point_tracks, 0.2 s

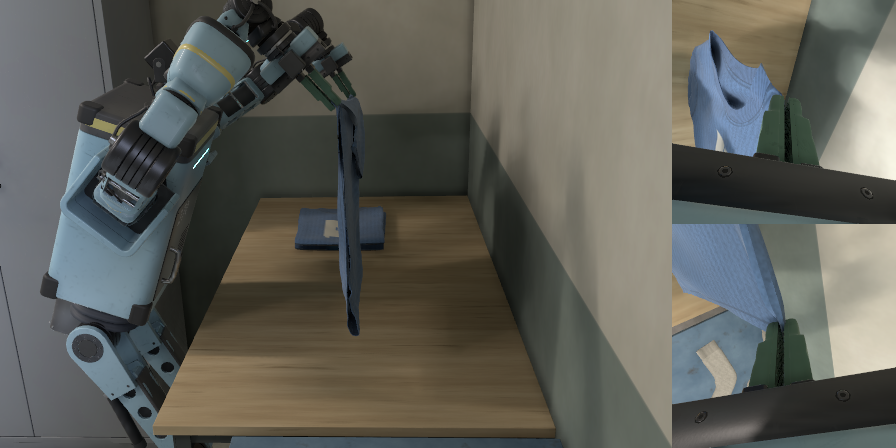R -7 -214 1275, 68 69 23, 73 -63 -27, 3. L 38 -344 1930, 55 79 26, 83 -51 -23, 3. Base. Camera 831, -3 -94 -34
0: (282.9, 48.6, 1.247)
1: (326.1, 104.7, 1.279)
2: (335.9, 95.7, 1.272)
10: (323.9, 54.0, 1.899)
11: (352.8, 90.4, 1.927)
12: (345.7, 95.1, 1.932)
base: (0.000, 0.000, 0.000)

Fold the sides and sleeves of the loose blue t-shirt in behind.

0: (289.5, 41.6, 1.242)
1: (337.7, 93.8, 1.271)
2: (345.8, 84.9, 1.265)
10: (328.0, 48.9, 1.894)
11: (359.7, 83.0, 1.920)
12: (353.1, 88.2, 1.925)
